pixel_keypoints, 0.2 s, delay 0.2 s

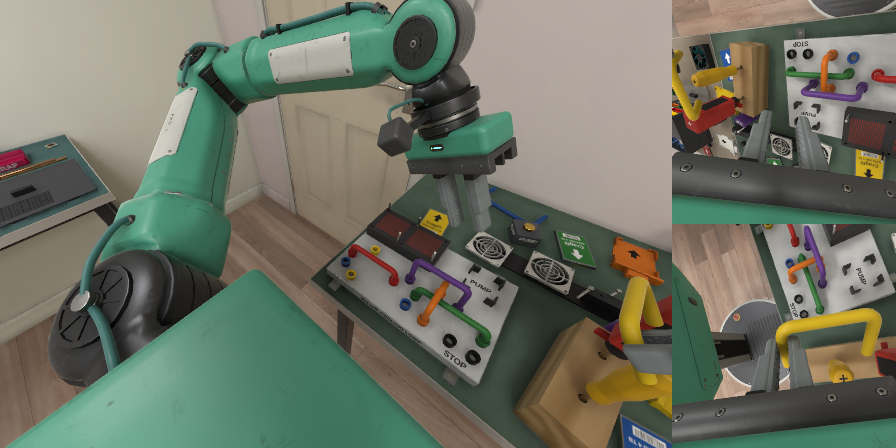R 264 106 207, -40 40 83, 77 -34 54, 10. L 173 -8 324, 38 84 37, -45 -18 87, 26. Base. Camera 476, 0 -70 -71

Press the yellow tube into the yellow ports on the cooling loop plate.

R866612999688624824692606783 L635376468644512439686511441 B500500500
